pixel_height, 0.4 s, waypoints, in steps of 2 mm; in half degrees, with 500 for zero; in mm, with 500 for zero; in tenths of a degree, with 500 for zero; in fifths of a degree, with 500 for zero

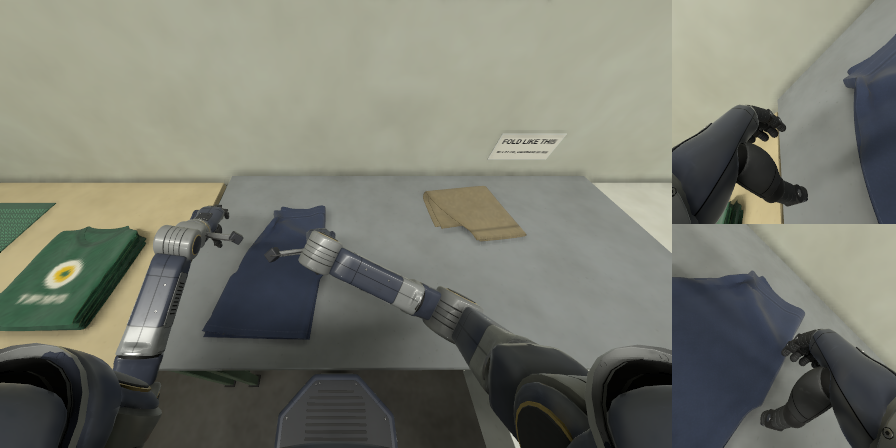R -57 566 353, 0 100 4, -11 -4 99, 79, tips 15 -1 124, 21 93 125, 4 94 125, -13 94 122, -27 94 108. L -356 548 436, -19 94 27, 4 28 -96, 80, tips 15 1 124, 21 -95 125, 4 -94 125, -13 -95 122, -28 -96 106. Base. Head 0 50. Camera 1493, 0 77 64, 100 0 0

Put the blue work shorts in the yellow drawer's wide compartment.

R315256461500500500501t500500500i500500500m500500500r500500500l499502500 L237255462469517480499t500499500i500500500m500500500r500499500l500499500 B500500500
